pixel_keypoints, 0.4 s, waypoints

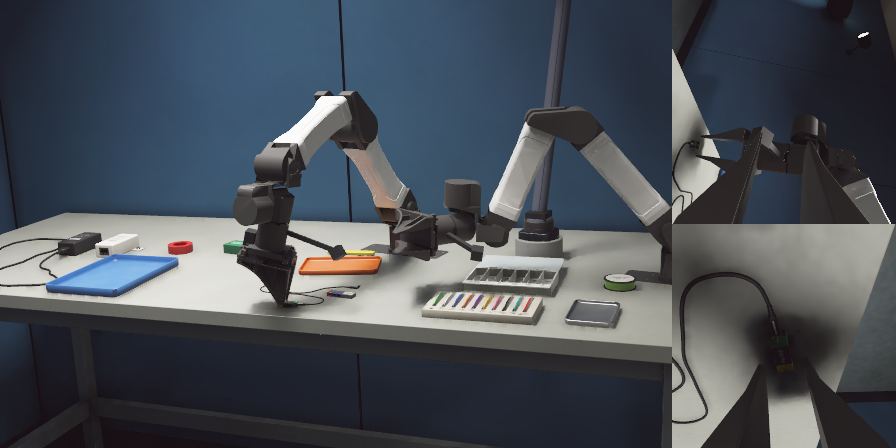R -99 137 1717, -20 95 25, -15 23 -96, 31. L 116 34 1661, -86 11 -50, 0 -98 -20, 34. Camera 527, -5 -97 -22

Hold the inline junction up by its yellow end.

R461522502450605501444617501 L613515500562504500561547500
